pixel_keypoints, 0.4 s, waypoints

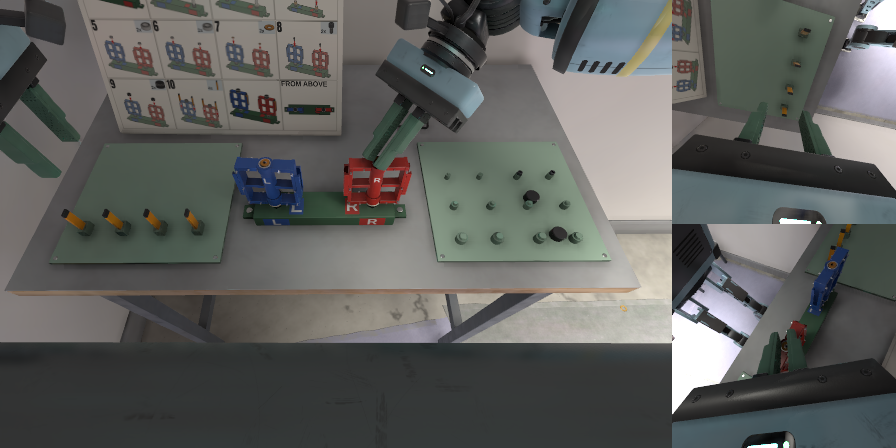R 54 -87 409, -55 75 38, -64 -66 38, 11. L -323 -86 371, -1 50 87, 0 87 -50, 45. Base. Head 0 60. Camera 444, 0 -50 -87

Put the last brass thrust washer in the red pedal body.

R605263494552407492532382497 E500500
